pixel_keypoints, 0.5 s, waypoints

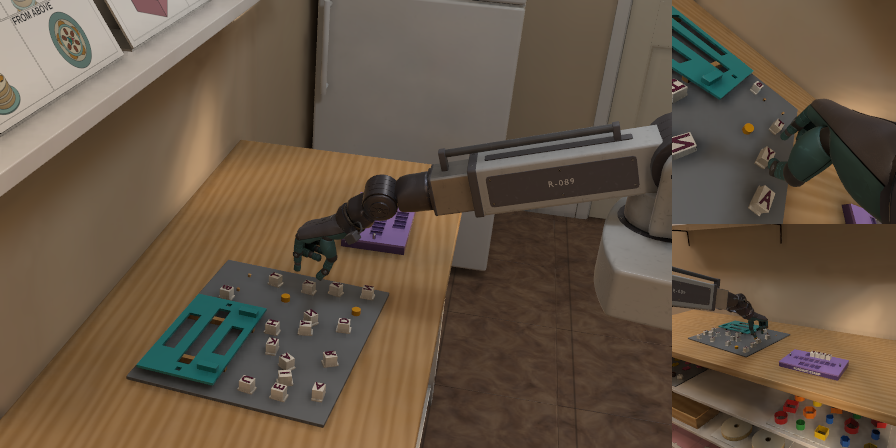R -54 92 1770, -16 85 49, -91 -32 25, 16, tips 16 23 122, 15 72 123, 7 36 87, -8 32 78, -18 32 70. Base. Camera 1753, 5 -89 -46

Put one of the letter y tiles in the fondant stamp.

R481495501480576501464567501t500500500i500500500m500500500r500500499l501500500 B500500500
